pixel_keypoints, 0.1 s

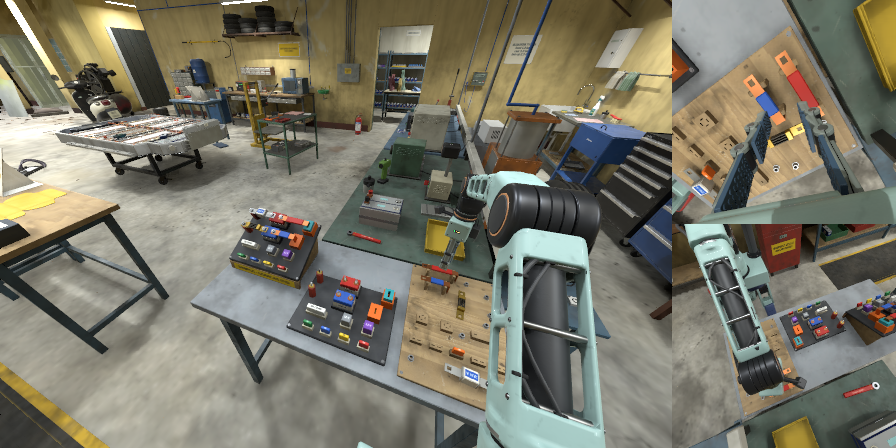R 387 126 780, 0 81 58, 64 -44 63, 40. Base. Camera 691, 0 -81 -59

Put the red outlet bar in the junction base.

R619517548608562544610546549 B500500500
